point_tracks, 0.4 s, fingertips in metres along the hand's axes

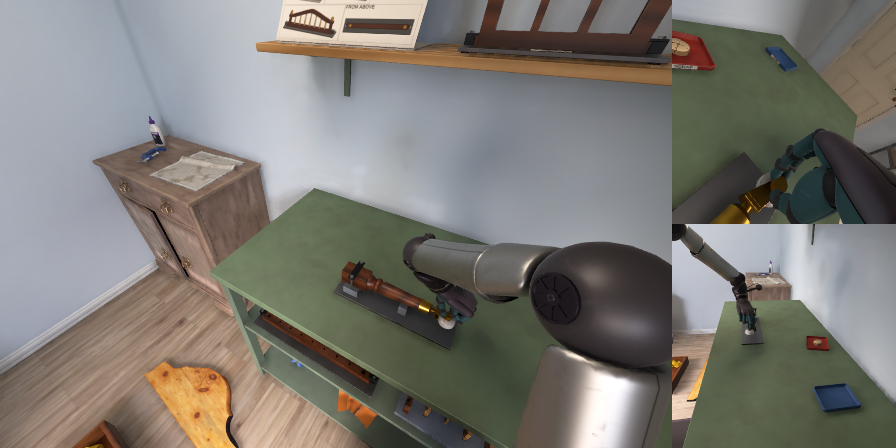R 297 234 690, 0 78 63, 97 15 -20, 10, tips 14 32 124, 25 54 125, 10 59 126, -10 42 57, -22 41 51. Base. Camera 705, 0 -78 -63
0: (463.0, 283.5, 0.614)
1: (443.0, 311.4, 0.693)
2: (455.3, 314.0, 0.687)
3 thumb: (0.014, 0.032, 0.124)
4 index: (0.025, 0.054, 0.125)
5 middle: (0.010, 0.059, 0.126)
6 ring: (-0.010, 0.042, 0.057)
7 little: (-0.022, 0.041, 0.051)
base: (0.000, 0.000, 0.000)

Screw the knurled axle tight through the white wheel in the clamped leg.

0: (461.7, 282.9, 0.615)
1: (444.3, 310.3, 0.695)
2: (452.1, 314.2, 0.686)
3 thumb: (0.021, 0.061, 0.111)
4 index: (0.021, 0.040, 0.118)
5 middle: (0.005, 0.039, 0.115)
6 ring: (-0.010, 0.042, 0.056)
7 little: (-0.022, 0.042, 0.050)
